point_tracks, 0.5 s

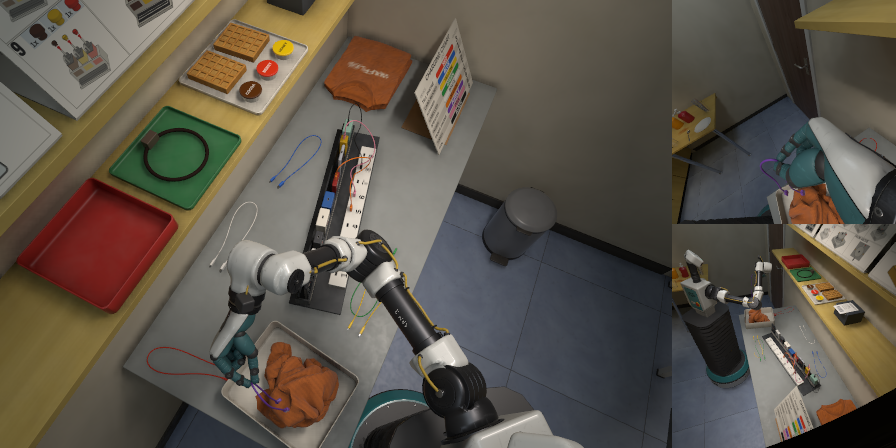R -161 289 800, 41 87 25, -90 43 -1, 0, tips 16 39 124, 17 53 125, 6 45 64, -10 43 57, -22 42 52. Base. Camera 1352, 2 -45 -89
0: (217.5, 325.6, 0.770)
1: (253.5, 375.9, 0.800)
2: (243.8, 380.5, 0.800)
3: (0.016, 0.039, 0.124)
4: (0.017, 0.053, 0.125)
5: (0.006, 0.045, 0.064)
6: (-0.010, 0.043, 0.057)
7: (-0.022, 0.042, 0.052)
base: (0.000, 0.000, 0.000)

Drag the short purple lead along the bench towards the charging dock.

0: (229.4, 336.0, 0.751)
1: (267.7, 384.4, 0.786)
2: (258.0, 389.3, 0.786)
3: (0.016, 0.049, 0.121)
4: (0.018, 0.045, 0.122)
5: (0.006, 0.045, 0.062)
6: (-0.011, 0.044, 0.056)
7: (-0.021, 0.042, 0.051)
